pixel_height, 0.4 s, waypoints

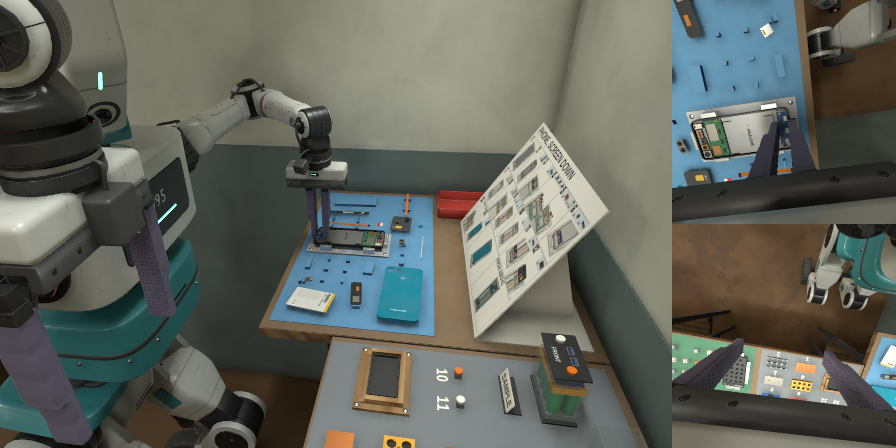R -192 283 282, 0 100 0, 14 0 99, 128. L -53 532 921, 0 100 0, -98 0 18, 15. Base. Camera 568, -2 49 87, 100 3 0

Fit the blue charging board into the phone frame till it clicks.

R121355285 L319230034500500500505 B500500500
